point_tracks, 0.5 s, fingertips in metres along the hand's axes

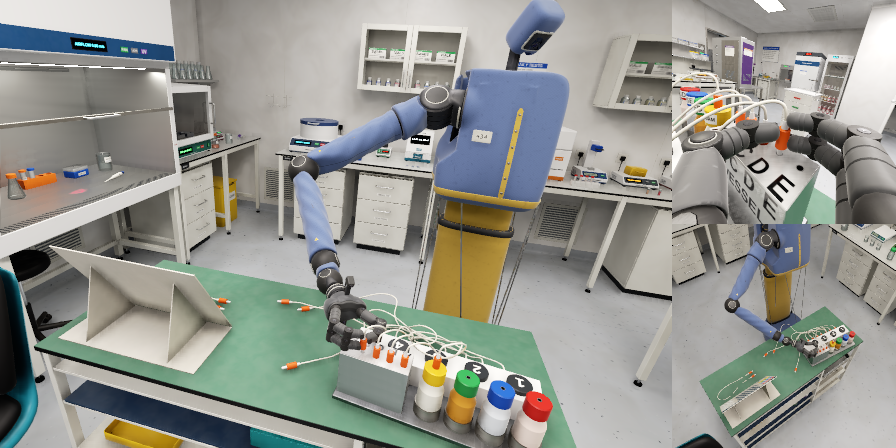R 65 266 814, 31 37 -87, -94 -3 -35, 6, tips 0 -16 158, 15 12 159, -15 14 160. Base. Camera 718, 6 -92 -38
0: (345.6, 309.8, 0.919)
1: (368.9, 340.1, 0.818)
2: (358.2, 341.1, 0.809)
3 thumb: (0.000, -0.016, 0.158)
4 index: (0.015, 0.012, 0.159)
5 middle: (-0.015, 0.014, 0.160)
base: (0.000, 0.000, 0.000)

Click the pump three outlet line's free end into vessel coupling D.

0: (345.5, 311.4, 0.920)
1: (367.5, 342.0, 0.819)
2: (359.5, 342.8, 0.812)
3 thumb: (0.000, -0.002, 0.149)
4 index: (0.015, 0.000, 0.153)
5 middle: (-0.015, 0.002, 0.153)
